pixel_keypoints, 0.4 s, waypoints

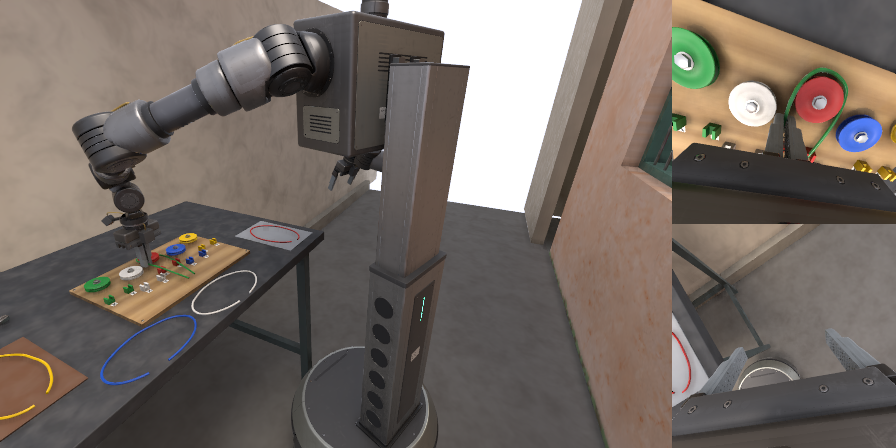R 21 -172 1370, -31 70 65, 70 -29 65, 110. L -576 115 961, -1 91 42, 36 -38 85, 4. Base. Camera 1353, 1 -91 -42

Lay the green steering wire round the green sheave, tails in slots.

R513405500 L310423486321479483316482492 B500500500
